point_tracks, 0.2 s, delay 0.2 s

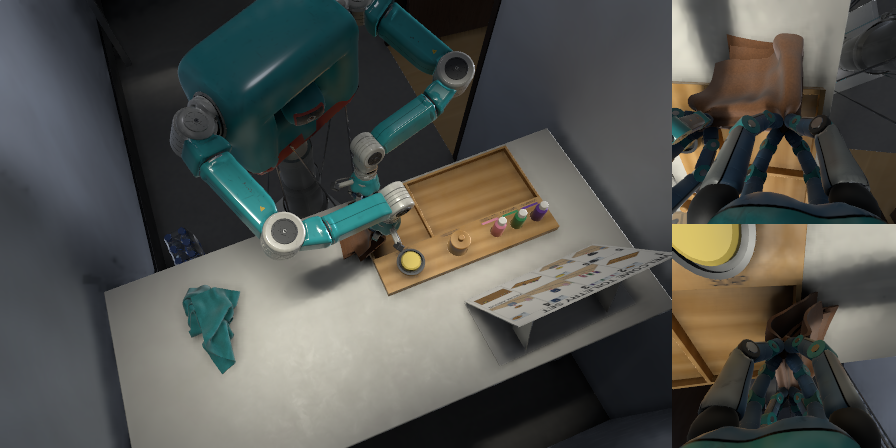R 118 18 1381, -12 36 93, -90 -43 5, 7, tips 0 -9 123, 10 0 123, 0 12 122, -11 0 123. L 77 -62 1423, -1 59 81, -92 -33 23, 6, tips 0 10 123, 11 0 123, 0 -9 123, -10 0 121. Base. Camera 1355, -6 -44 -90
0: (386.6, 213.5, 1.269)
1: (381.7, 231.7, 1.380)
2: (372.9, 227.4, 1.381)
3: (0.000, -0.009, 0.123)
4: (0.010, 0.000, 0.123)
5: (0.000, 0.012, 0.122)
6: (-0.011, 0.000, 0.123)
10: (364.3, 173.7, 1.326)
11: (357.7, 200.1, 1.426)
12: (366.1, 203.0, 1.420)
13: (0.000, 0.010, 0.123)
14: (0.011, 0.000, 0.123)
15: (0.000, -0.009, 0.123)
16: (-0.010, 0.000, 0.121)
base: (0.000, 0.000, 0.000)

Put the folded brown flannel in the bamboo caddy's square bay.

0: (404.9, 213.7, 1.310)
1: (400.4, 230.1, 1.421)
2: (394.0, 227.2, 1.423)
3: (0.000, 0.009, 0.112)
4: (-0.015, 0.000, 0.106)
5: (0.000, -0.009, 0.108)
6: (0.013, 0.000, 0.107)
10: (382.6, 174.2, 1.366)
11: (378.4, 199.3, 1.468)
12: (384.8, 201.3, 1.462)
13: (0.000, -0.007, 0.113)
14: (-0.014, 0.000, 0.106)
15: (0.000, 0.016, 0.106)
16: (0.009, 0.000, 0.108)
